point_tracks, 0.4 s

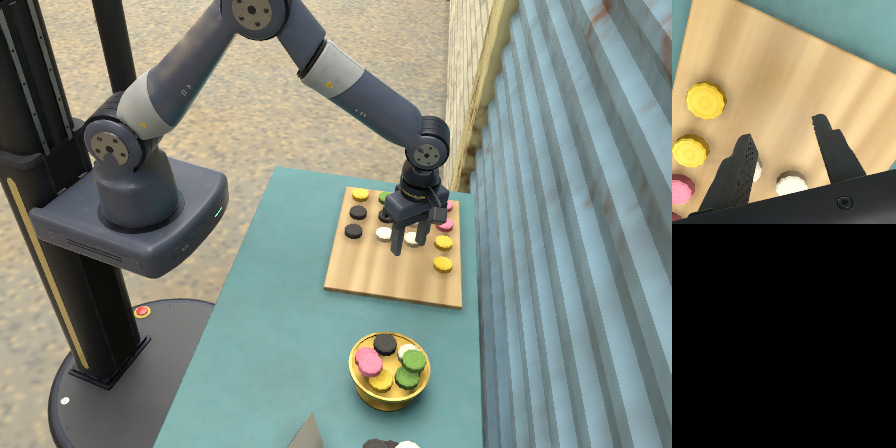R 137 36 1056, -6 75 66, -85 31 -42, 47. Base. Camera 792, 5 -75 -65
0: (417.2, 192.0, 0.977)
1: (421.6, 236.6, 1.070)
2: (393.0, 248.1, 1.041)
base: (0.000, 0.000, 0.000)

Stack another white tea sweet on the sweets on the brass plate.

0: (422.6, 180.5, 1.049)
1: (426.0, 222.9, 1.143)
2: (399.9, 233.8, 1.113)
